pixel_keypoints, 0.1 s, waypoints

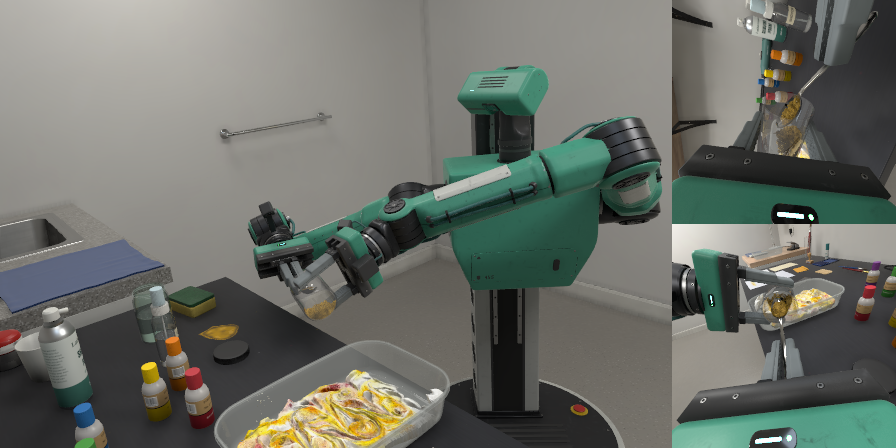R -68 114 944, 36 50 -79, -93 20 -30, 7. L -41 119 848, -76 57 -31, 42 79 44, 57. Camera 480, -10 -95 -29

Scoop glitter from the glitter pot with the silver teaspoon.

R440502481464572503453576505 L528543500482626496466586504
